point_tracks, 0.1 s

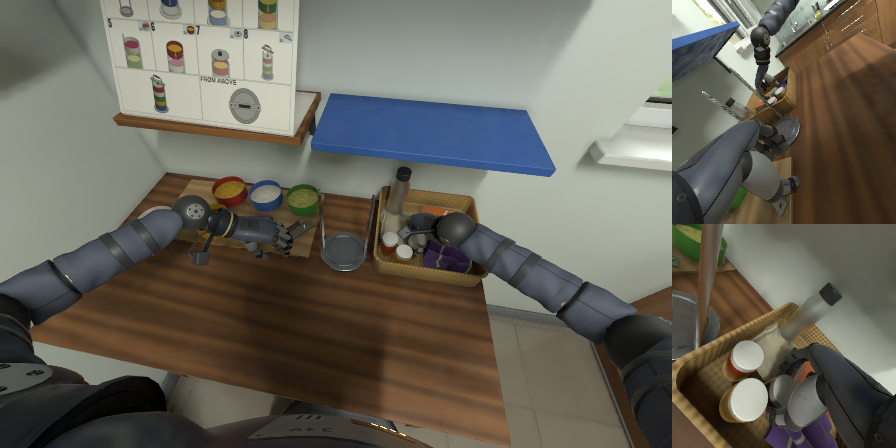R 230 50 769, 0 62 79, -7 -79 61, 56, tips 15 10 124, 23 82 125, 6 82 125, -10 42 63, -22 40 56. L -159 77 682, 18 58 80, -97 23 4, 40, tips 15 -20 125, 21 -75 125, 4 -75 125, -13 -75 122, -28 -77 109. Base. Head 8 52. Camera 698, 0 -62 -79
0: (424.3, 213.9, 0.674)
1: (416.8, 251.3, 0.745)
2: (410.1, 229.8, 0.792)
3: (0.015, 0.010, 0.124)
4: (0.023, 0.082, 0.125)
5: (0.006, 0.082, 0.125)
6: (-0.010, 0.042, 0.063)
7: (-0.022, 0.040, 0.056)
10: (254.4, 226.2, 0.587)
11: (262.7, 255.2, 0.683)
12: (284.9, 249.9, 0.681)
13: (0.015, -0.020, 0.125)
14: (0.021, -0.075, 0.125)
15: (0.004, -0.075, 0.125)
16: (-0.013, -0.075, 0.122)
17: (-0.028, -0.077, 0.109)
base: (0.000, 0.000, 0.000)
head: (0.140, 0.908)

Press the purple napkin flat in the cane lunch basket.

0: (424.4, 213.6, 0.673)
1: (416.9, 251.0, 0.745)
2: (410.2, 229.5, 0.791)
3: (0.015, 0.011, 0.124)
5: (0.007, 0.082, 0.125)
6: (-0.010, 0.042, 0.064)
7: (-0.021, 0.040, 0.058)
10: (254.4, 226.3, 0.587)
11: (262.6, 255.2, 0.683)
12: (284.9, 249.9, 0.681)
head: (0.142, 0.908)
